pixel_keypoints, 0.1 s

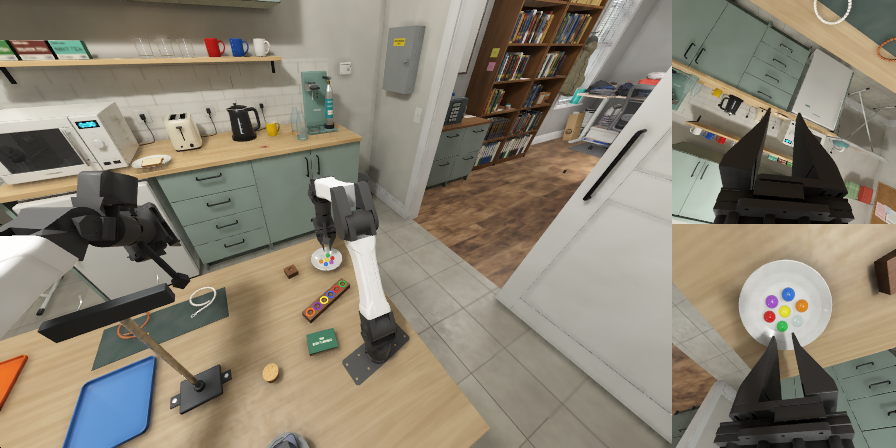R -35 92 857, 0 79 61, -97 15 -19, 21. L -404 59 546, -29 6 95, -80 52 -28, 34. Camera 658, 0 -78 -62

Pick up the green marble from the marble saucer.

R489497501495533501485536501
